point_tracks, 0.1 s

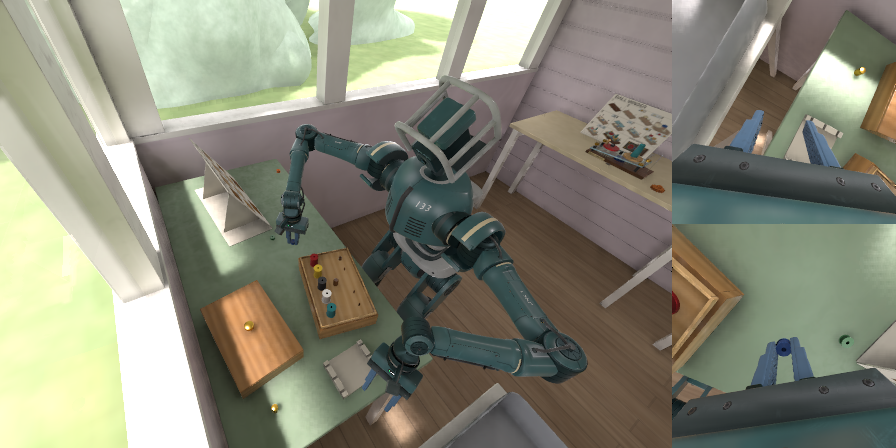R -168 66 1183, -8 71 70, -97 -20 10, 19. L 100 409 724, -33 84 43, -74 -52 43, 56. Base. Camera 949, 8 -71 -70
0: (291.4, 217.7, 1.099)
1: (296.9, 240.8, 1.181)
2: (287.3, 238.7, 1.185)
10: (398.2, 361.8, 0.673)
11: (364.5, 382.1, 0.741)
12: (389.9, 406.1, 0.708)
base: (0.000, 0.000, 0.000)

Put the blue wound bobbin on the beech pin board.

0: (303.3, 217.2, 1.084)
1: (305.9, 240.1, 1.168)
2: (300.9, 239.0, 1.170)
10: (398.2, 361.9, 0.673)
11: (364.5, 382.3, 0.741)
12: (389.9, 406.2, 0.708)
